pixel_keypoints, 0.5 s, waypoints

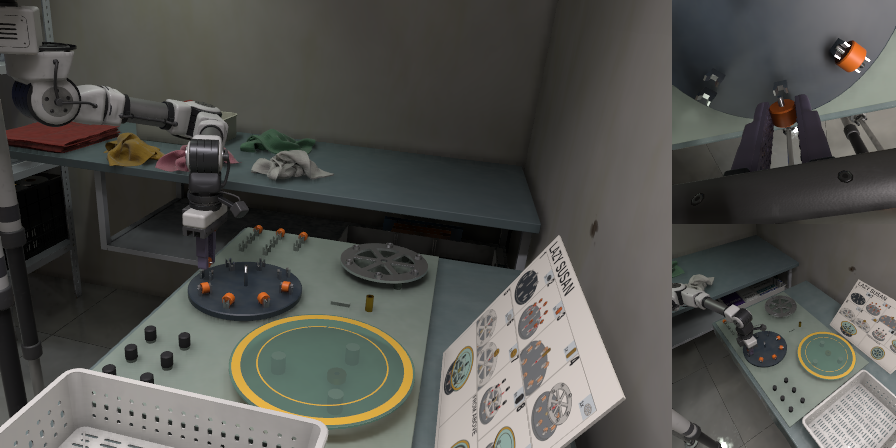R -271 76 1152, -7 93 36, -23 34 -91, 20. Base. Camera 579, 7 -93 -36

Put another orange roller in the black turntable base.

R370487507373564499368569515
